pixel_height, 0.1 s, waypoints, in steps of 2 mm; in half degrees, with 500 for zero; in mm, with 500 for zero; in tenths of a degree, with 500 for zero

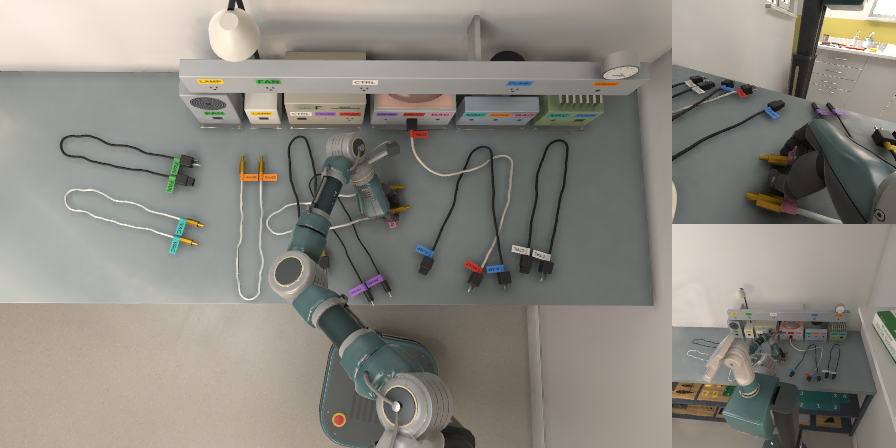R 152 1273 215, 53 85 -3, 7 -8 -99, 14, tips 20 28 123, 15 69 126, 6 44 74, -10 40 66, -22 39 60. Base. Camera 2125, 0 99 13, 100 0 0

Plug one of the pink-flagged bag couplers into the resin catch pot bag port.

R394207423499499501508t486492501i500500499m500500500r500500501l500500500 B500500500
